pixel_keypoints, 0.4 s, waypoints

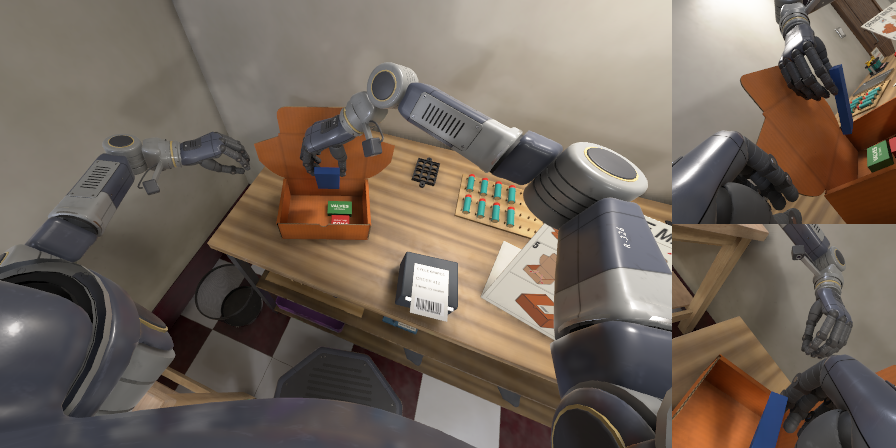R -34 -126 601, -7 47 88, -100 -8 -3, 48, tips 16 -2 125, 21 64 126, 4 58 124, -12 56 121, -28 58 109. L -241 -145 669, 58 26 77, -75 54 38, 5, tips 15 -37 124, 21 -57 125, 4 -57 125, -12 -58 122, -28 -59 109. Base. Head 9 57. Camera 629, 0 -54 -84

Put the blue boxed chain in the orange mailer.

R465370543478426539457423539t502511501i499489497m500499500r500500500l500500500 L360380500402420502410409498t500500500i500500500m500500500l500499500 B500500500 E500500
